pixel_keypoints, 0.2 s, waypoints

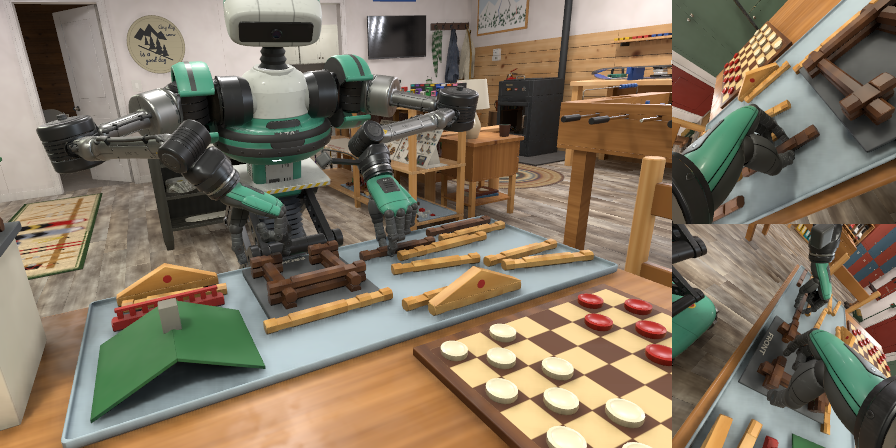R -123 49 755, 5 95 32, 92 -17 36, 41, tips 15 8 124, 15 85 125, 6 44 74, -10 40 65, -22 39 59. L 99 45 844, 6 95 32, -40 -27 88, 5, tips 15 -33 124, 15 -61 125, 7 -44 67, -10 -40 58, -21 -40 53. Base. Camera 340, -6 -95 -32

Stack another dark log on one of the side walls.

R407421494399526500431519490t500500500i500500500m500500500r500500499l500500500 L549444500548531497552535503t501493498i501507498m500500497r500499499l500499498 B500500500
